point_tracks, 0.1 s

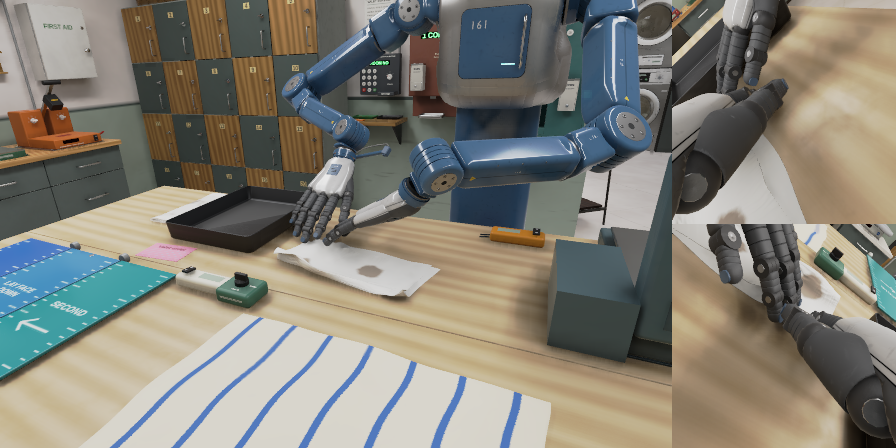R 9 14 1144, 4 93 36, -49 33 -80, 44, tips 78 147 106, 39 209 132, 6 217 144, -25 205 138, -56 174 121. L 114 87 937, 4 93 37, 75 22 -62, 42, tips 79 -148 105, 38 -204 137, 6 -218 145, -25 -205 138, -57 -174 121. Camera 417, -4 -93 -37
0: (336.8, 186.7, 1.100)
1: (343.7, 224.0, 1.170)
2: (332.5, 231.9, 1.118)
3: (0.078, 0.147, 0.106)
4: (0.039, 0.209, 0.132)
5: (0.006, 0.217, 0.144)
6: (-0.025, 0.205, 0.138)
7: (-0.056, 0.174, 0.121)
10: (385.0, 211.9, 0.892)
11: (395.8, 264.5, 0.918)
12: (373.6, 257.0, 0.956)
13: (0.079, -0.148, 0.105)
14: (0.038, -0.204, 0.137)
15: (0.006, -0.218, 0.145)
16: (-0.025, -0.205, 0.138)
17: (-0.057, -0.174, 0.121)

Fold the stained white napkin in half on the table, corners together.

0: (336.7, 186.9, 1.100)
1: (343.6, 224.1, 1.170)
2: (332.6, 232.0, 1.119)
3: (0.079, 0.147, 0.106)
4: (0.038, 0.209, 0.132)
5: (0.006, 0.217, 0.145)
7: (-0.056, 0.175, 0.121)
10: (384.9, 212.9, 0.893)
11: (395.7, 265.4, 0.918)
12: (373.6, 257.9, 0.957)
14: (0.038, -0.203, 0.138)
15: (0.006, -0.217, 0.145)
17: (-0.056, -0.174, 0.121)
